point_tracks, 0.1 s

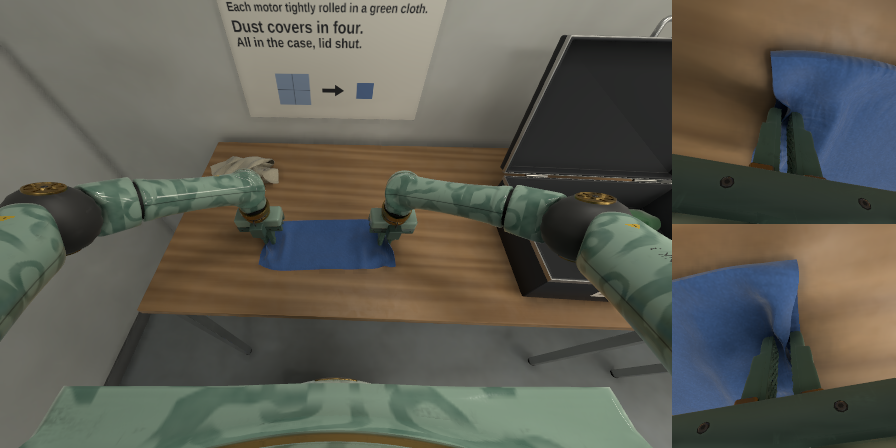R 137 47 719, -4 57 82, 100 3 4, 13. L -188 44 721, 4 59 81, 100 -2 -3, 8. Base. Head 0 54. Camera 626, 0 -58 -81
0: (393.2, 214.2, 0.621)
1: (377.5, 239.4, 0.718)
2: (389.2, 239.7, 0.720)
10: (256.5, 212.3, 0.624)
11: (273.7, 238.4, 0.720)
12: (264.0, 238.7, 0.721)
base: (0.000, 0.000, 0.000)
head: (0.002, 0.949)

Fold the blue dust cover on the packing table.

0: (394.5, 214.7, 0.623)
1: (377.8, 240.1, 0.720)
2: (391.5, 240.4, 0.722)
10: (255.5, 213.4, 0.626)
11: (273.9, 239.3, 0.723)
12: (261.1, 239.5, 0.724)
